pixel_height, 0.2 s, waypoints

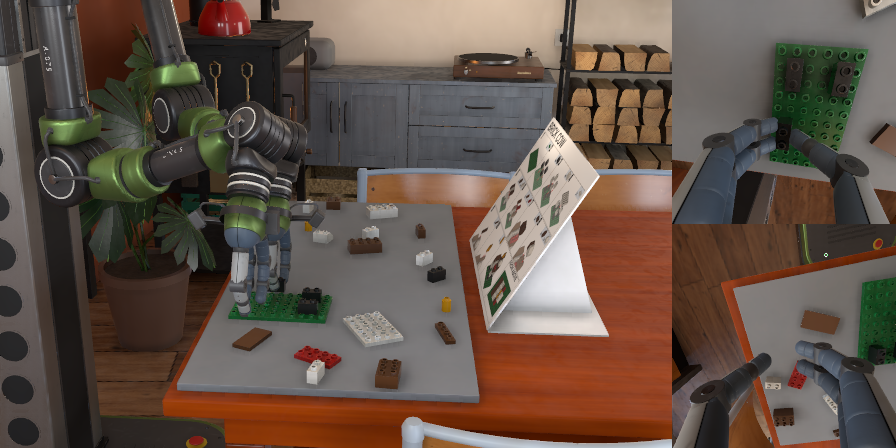R -124 497 1115, 0 100 0, 17 0 99, 26, tips 0 -23 146, 12 21 147, -12 21 147. L -102 555 1327, 1 99 12, -12 12 -99, 9, tips 0 13 144, 12 -14 146, -12 -14 146. Base. Camera 610, 0 33 95, 100 0 0

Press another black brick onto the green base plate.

R248297114500500500501t500500500i500500500m500499500 L273279055499500500491t500473485i500524488m500524489 B500500500
